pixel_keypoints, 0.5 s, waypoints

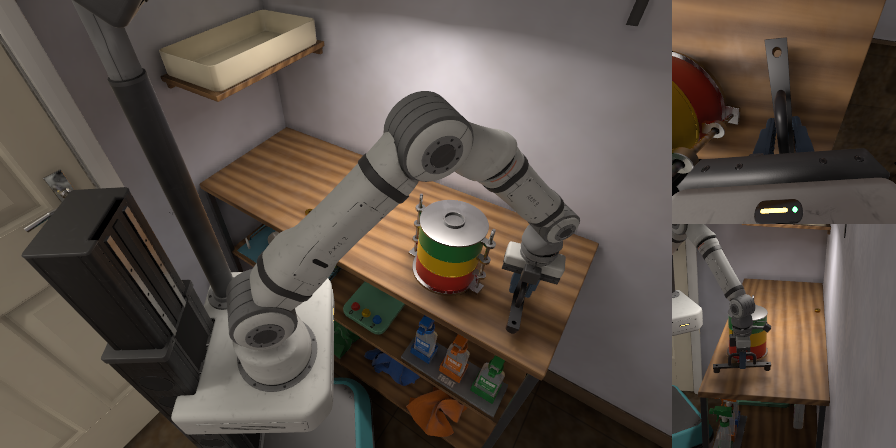R 427 150 881, 7 71 70, 90 26 -35, 23. Base. Camera 810, -7 -71 -70

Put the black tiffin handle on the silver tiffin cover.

R693432429670498427684496445 B500500500
